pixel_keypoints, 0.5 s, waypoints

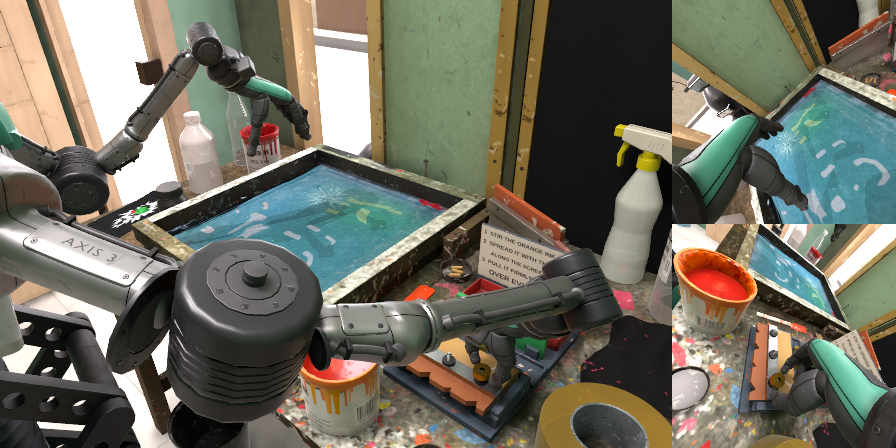R 193 185 681, 6 86 51, -36 -46 81, 17, tips 15 24 125, 15 69 125, 6 44 69, -10 41 61, -22 40 55. L -107 -155 989, 7 86 51, -81 34 -48, 96, tips 15 12 123, 21 -106 124, 4 -106 125, -13 -107 122, -28 -104 102. Base. Camera 597, -7 -86 -51

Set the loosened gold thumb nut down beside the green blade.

R655603494641729494651697495t500500500i500500500m500500504r500499505l500500505 L435281499416389499468364499 B500500500
